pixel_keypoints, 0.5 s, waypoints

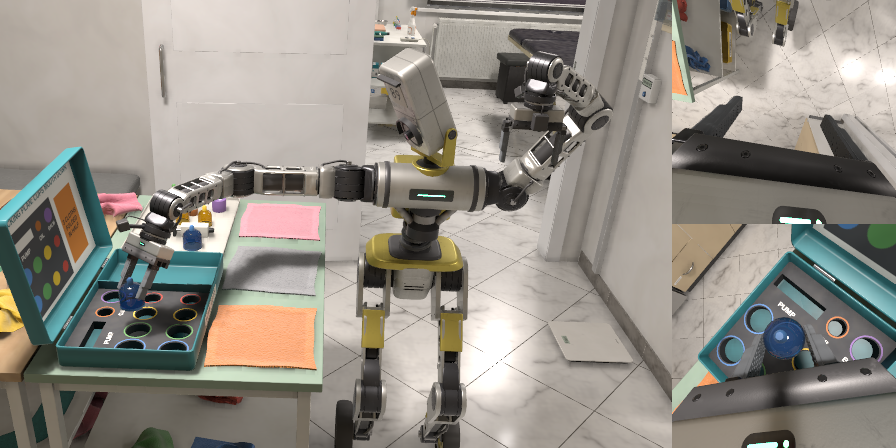R -468 150 1543, -37 93 -5, -80 -29 52, 55. L 445 -153 1555, -5 90 43, 100 5 1, 110. Base. Camera 955, 5 -90 -43

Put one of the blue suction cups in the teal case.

R306558460303643460278632449 L699325500 B500500500
